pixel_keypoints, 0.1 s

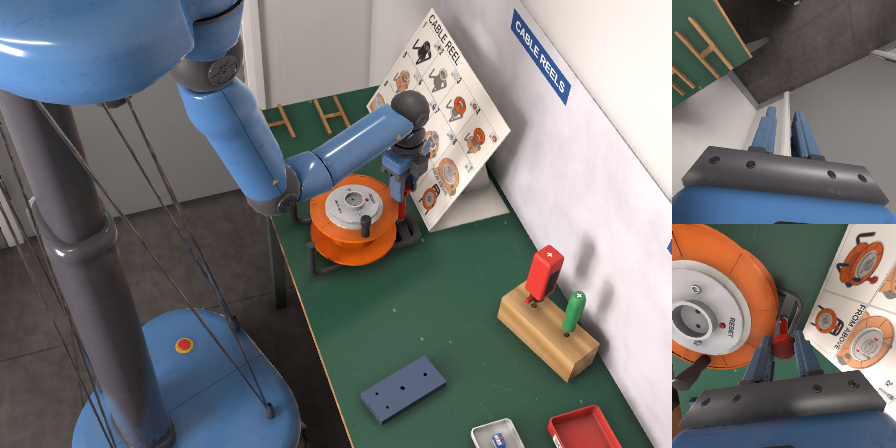R 141 -72 1848, 1 64 77, 70 -55 45, 30. L -330 -438 2049, 5 52 85, -94 -27 22, 24. Base. Camera 1496, 0 -64 -77

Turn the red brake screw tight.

R569385500556450503575442496 L347159500 B500500500
